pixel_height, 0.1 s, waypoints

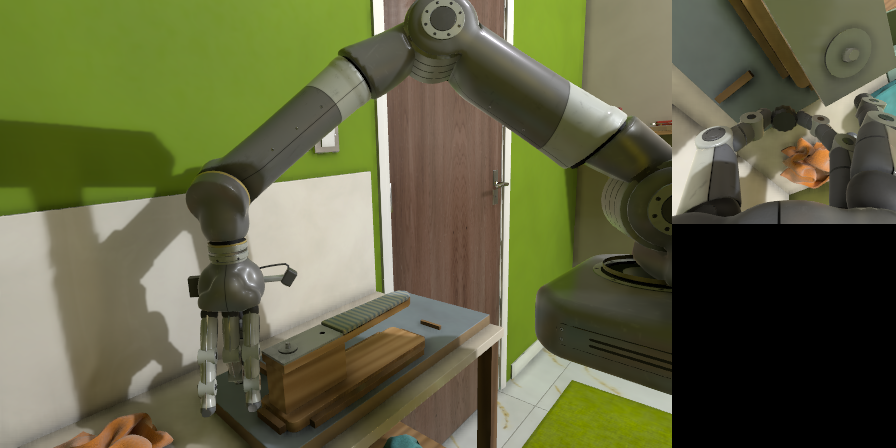R -176 331 588, 0 100 0, 10 0 -100, 29, tips 0 -27 175, 30 99 175, 0 25 177, -30 103 173. Camera 426, -1 18 98, 100 6 0

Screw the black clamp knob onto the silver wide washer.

R244326158500483499486t500520493i500497500m500470488r500498501
